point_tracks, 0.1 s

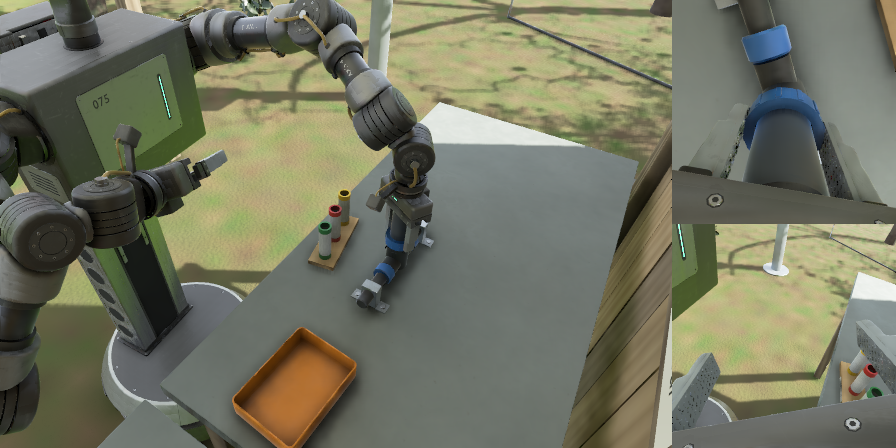R -247 -97 768, 23 -40 89, 92 -21 -33, 110. L 130 23 926, -1 73 68, -47 -61 64, 56. Base. Camera 1602, 1 -73 -69
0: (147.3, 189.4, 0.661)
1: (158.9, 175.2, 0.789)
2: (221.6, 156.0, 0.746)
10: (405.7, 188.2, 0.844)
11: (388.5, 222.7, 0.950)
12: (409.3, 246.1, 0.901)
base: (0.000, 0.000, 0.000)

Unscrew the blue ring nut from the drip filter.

0: (147.5, 189.3, 0.661)
1: (159.1, 175.2, 0.789)
2: (221.7, 156.0, 0.747)
10: (406.2, 187.5, 0.844)
11: (390.2, 223.6, 0.947)
12: (408.1, 243.9, 0.905)
